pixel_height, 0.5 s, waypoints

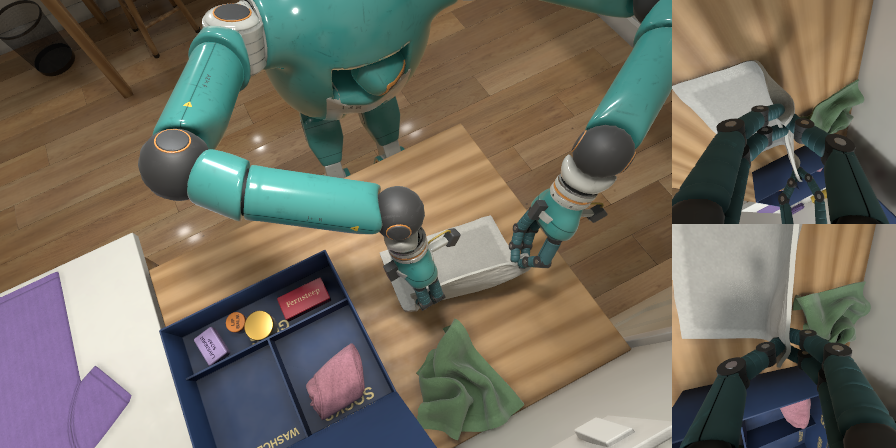R 85 732 164, 22 94 -26, 45 -33 -83, 0, tips 0 -7 147, 12 7 147, -12 6 148. L 267 731 226, -23 91 -36, 8 -35 -93, 0, tips 0 9 146, 12 -7 148, -12 -2 145. Base. Camera 852, -9 92 38, 100 9 0

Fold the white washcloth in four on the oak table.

R420292117498500499500t500515493i500489495m500487494 L521255120498500498500t500487494i500513494m500505498
